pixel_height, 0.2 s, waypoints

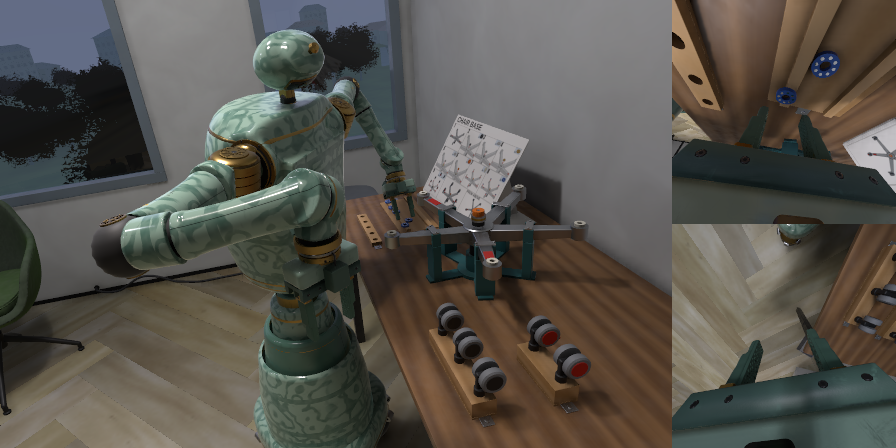R -65 438 597, 0 100 0, 77 0 64, 63. L 160 680 1500, 11 86 -49, 98 -1 21, 44. Base. Camera 737, -5 41 91, 99 13 0

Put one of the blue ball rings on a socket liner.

R330320300 L404218041 B500500500
